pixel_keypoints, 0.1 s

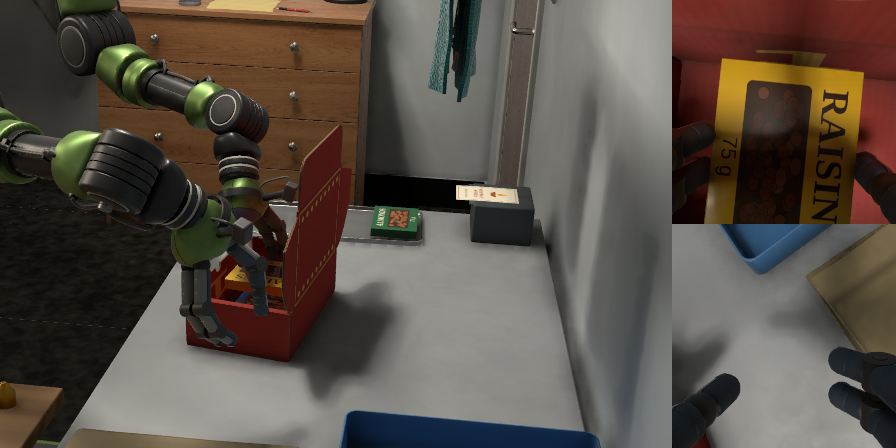R -114 114 1156, 35 90 27, -57 43 -70, 53, tips 0 -35 146, 12 35 147, -12 34 147. L -101 71 1462, 29 90 32, -26 40 -88, 80, tips 0 48 145, 12 -48 146, -12 -49 146. Camera 1486, 3 -92 -38

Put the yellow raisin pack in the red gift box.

R366506500424617501384664499t500500500i500500500m500499500 L409492503424618508442580499t500490500i500508500m500509500
